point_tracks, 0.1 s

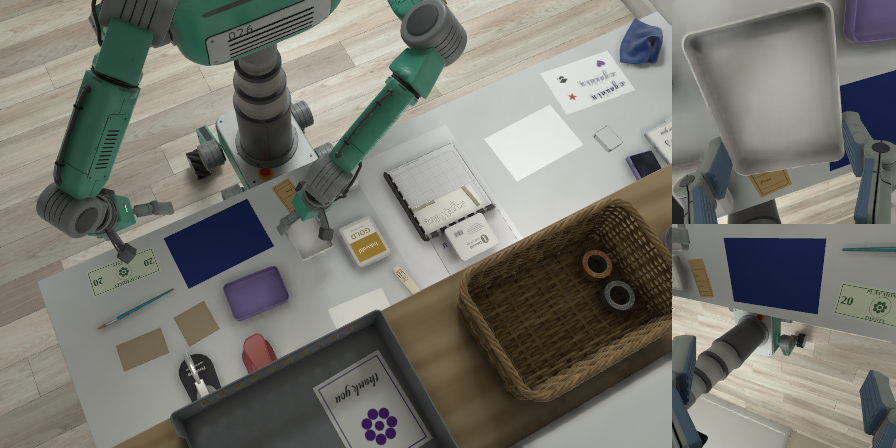R -378 -4 1212, 22 9 97, -91 37 17, 116. L -81 -4 1417, -31 40 86, -81 36 -46, 84. Base. Camera 1368, 4 -40 -92
0: (103.5, 214.5, 1.096)
1: (170.0, 207.9, 1.201)
2: (109.3, 233.8, 1.224)
10: (314.0, 197.9, 1.313)
11: (279.6, 229.5, 1.393)
12: (318.1, 213.0, 1.440)
base: (0.000, 0.000, 0.000)

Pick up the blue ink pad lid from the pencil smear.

0: (130.6, 224.6, 1.119)
1: (198.6, 211.1, 1.205)
2: (146.6, 230.3, 1.254)
10: (327.6, 192.4, 1.303)
11: (284.7, 224.1, 1.364)
12: (316.6, 208.3, 1.427)
